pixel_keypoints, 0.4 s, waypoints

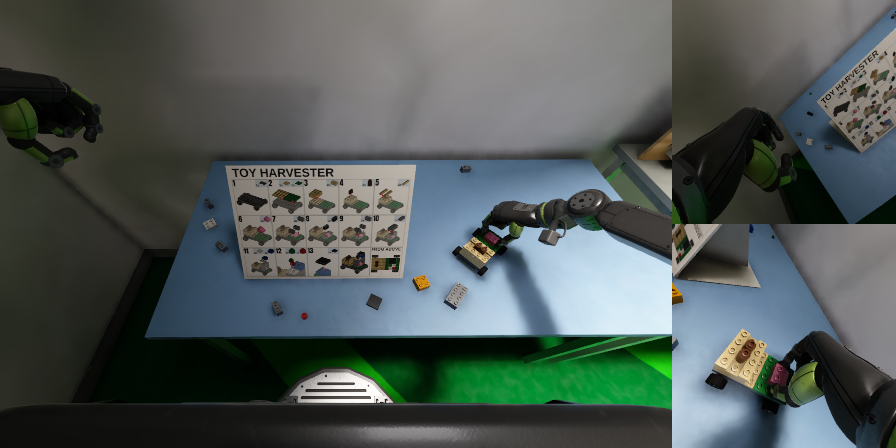R 423 31 725, -1 60 80, -63 -63 46, 16, tips 15 23 125, 15 64 126, 7 45 62, -10 42 56, -22 42 51. L -359 -103 382, 1 59 81, -17 79 -58, 12, tips 17 -28 106, 17 -66 107, 6 -44 74, -10 -40 66, -21 -39 59. Base. Head 0 54. Camera 1417, 0 -59 -81

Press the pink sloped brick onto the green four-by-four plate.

R678473499657519504650511495t501518496i502484495m500500500r500500500l501499500 L163255498239404495259379502t500500500i500500500m500500500r500500500l500500500 B500500500
